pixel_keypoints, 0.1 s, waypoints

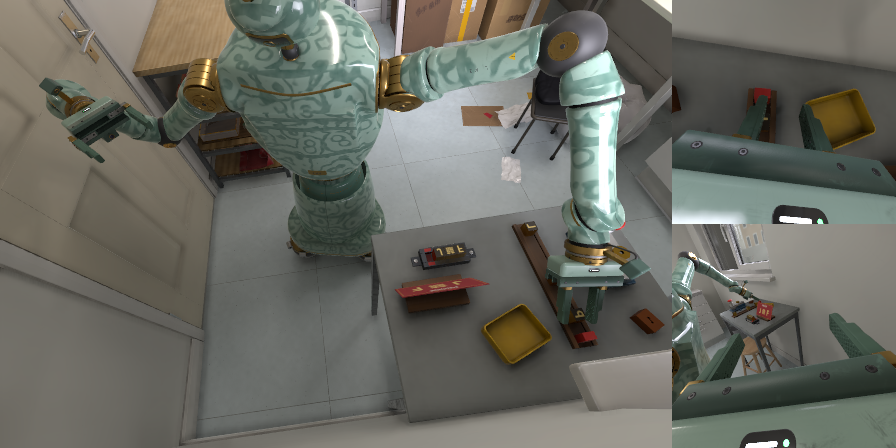R -453 -180 658, 81 51 -30, -59 70 -41, 110. L 476 182 612, 5 97 23, -100 3 7, 42. Base. Camera 732, -9 -50 -86

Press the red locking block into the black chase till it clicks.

R256339500 L767574474749664471780656477 B500500500
